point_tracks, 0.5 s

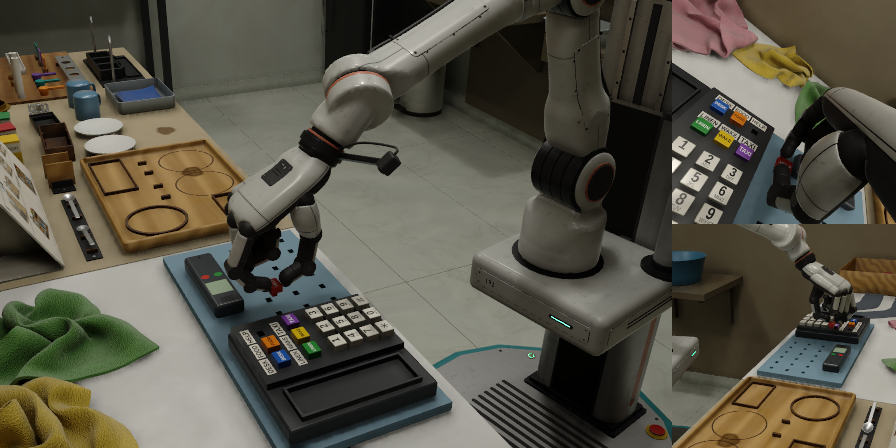R -87 88 1048, -3 88 47, -89 19 -42, 2, tips 25 49 155, 26 82 157, 9 62 93, -14 58 84, -30 58 75. Camera 655, 2 -88 -47
0: (271.6, 209.3, 0.992)
1: (279.8, 284.4, 1.053)
2: (265.3, 288.0, 1.044)
3: (0.025, 0.049, 0.155)
4: (0.026, 0.082, 0.157)
5: (0.009, 0.062, 0.093)
6: (-0.014, 0.058, 0.084)
7: (-0.030, 0.058, 0.075)

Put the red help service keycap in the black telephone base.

0: (257.3, 237.1, 0.936)
1: (266.4, 315.2, 0.996)
2: (252.2, 318.8, 0.988)
3: (0.025, 0.056, 0.152)
4: (0.027, 0.076, 0.155)
5: (0.009, 0.063, 0.090)
6: (-0.014, 0.060, 0.080)
7: (-0.030, 0.059, 0.073)
